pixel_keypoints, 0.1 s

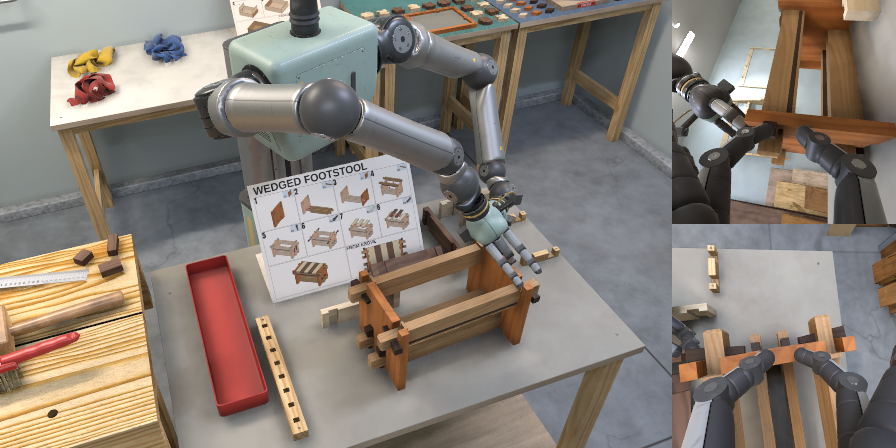R 370 67 1348, 54 64 55, 30 47 -83, 19, tips 0 -19 144, 23 103 129, 0 18 146, -23 103 129. L 352 37 1502, -46 50 -74, 0 83 56, 22, tips 0 21 145, 23 -102 129, 0 -19 146, -23 -100 131. Base. Camera 1995, -3 -76 -65

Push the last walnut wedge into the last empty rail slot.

R643496505658539508670557501t500488504i500500500m500501500r500500500 L653489497639533495641517498t500500500i500500500m500500500r500497498 B500500500
